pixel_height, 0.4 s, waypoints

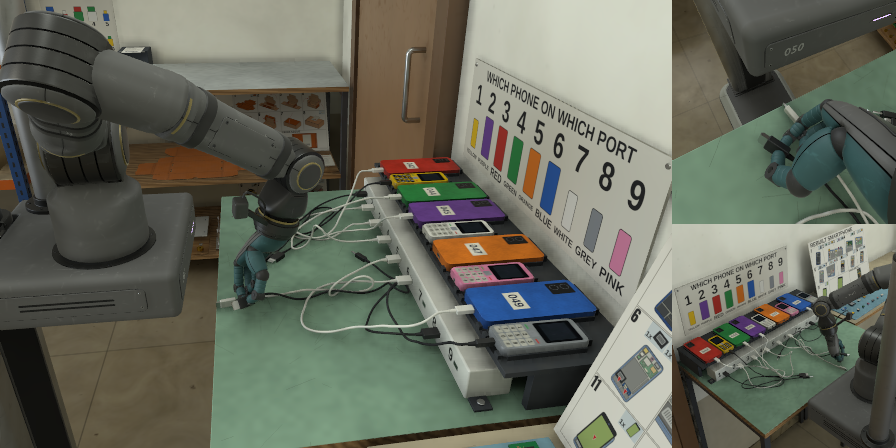R -118 476 648, 2 80 -60, -56 50 66, 0, tips 16 30 91, 16 46 92, 6 37 53. Base. Camera 502, 1 46 89, 100 -1 0

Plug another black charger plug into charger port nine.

R274325026490446486500t502511494i502490494m500500500 B500500500
